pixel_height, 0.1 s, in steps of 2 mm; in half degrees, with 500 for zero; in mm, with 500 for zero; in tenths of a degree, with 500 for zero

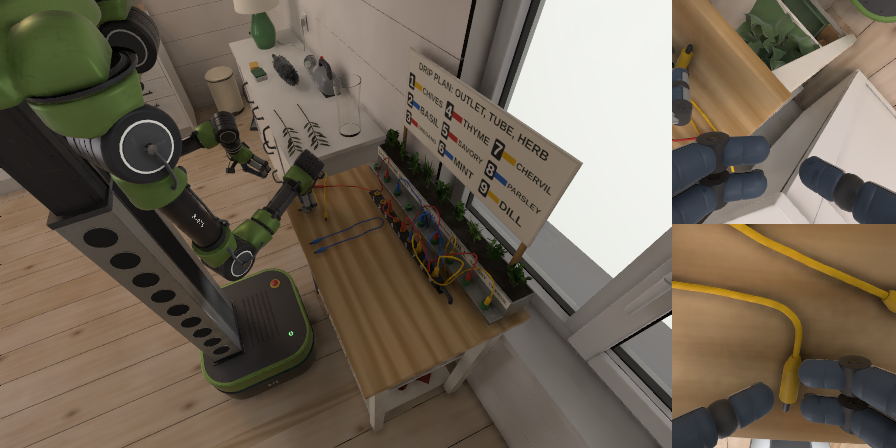R -187 834 788, -6 100 -4, 54 0 -84, 14, tips 0 -14 127, 12 17 131, -12 16 131. L -334 768 889, 49 87 -3, -76 44 48, 17, tips 0 18 130, 12 -17 130, -12 -17 130. Base. Camera 1608, -7 77 64, 100 9 0

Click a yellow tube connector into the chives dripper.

R301201398500500500503t500497503i500500500m500500500 L263175420500500500501t500500499i500500500m500500500 B500500500
